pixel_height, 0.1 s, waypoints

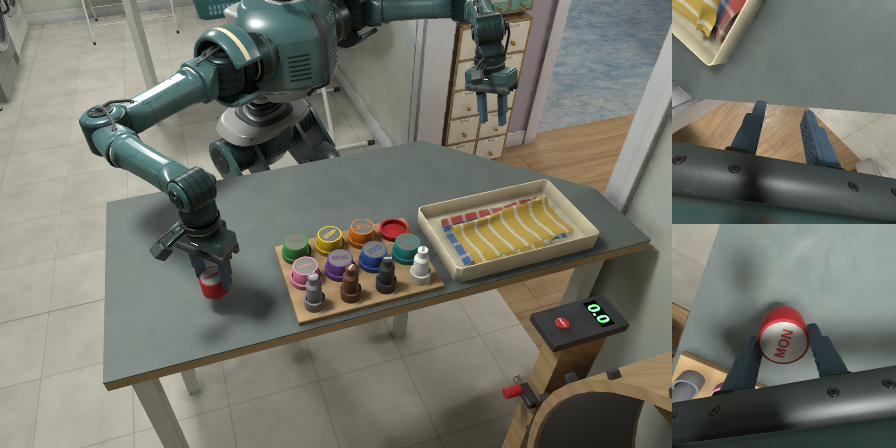R -248 746 684, -1 100 0, -89 -1 46, 50. L 357 678 1114, 18 97 -17, -70 25 67, 39. Base. Camera 822, -2 67 74, 100 2 0

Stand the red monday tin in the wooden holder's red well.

R218267093500500500494 L492118144 B500500500
